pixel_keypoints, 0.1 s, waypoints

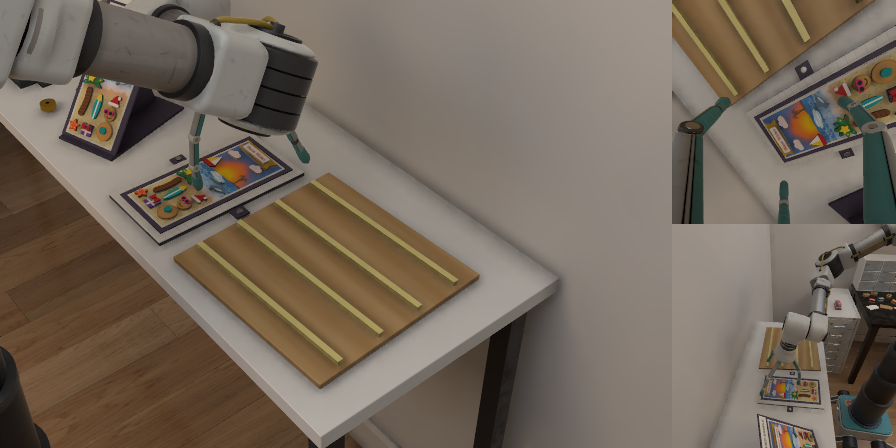R -138 -117 1484, 17 65 74, -92 -15 35, 175, tips 0 -96 200, 84 48 200, -83 48 200. Base. Camera 925, 0 -76 -65

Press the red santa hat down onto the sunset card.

R393307503469405503359381503i500500500m500500500 B500500500
